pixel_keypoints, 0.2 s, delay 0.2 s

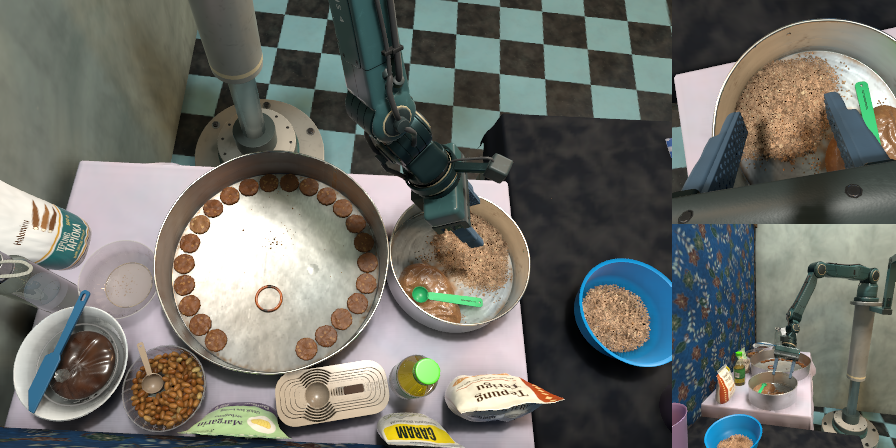R 204 -7 705, 57 44 69, -8 87 -49, 61. Camera 1262, 2 -38 -93

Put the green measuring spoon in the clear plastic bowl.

R608510458638540463642614448
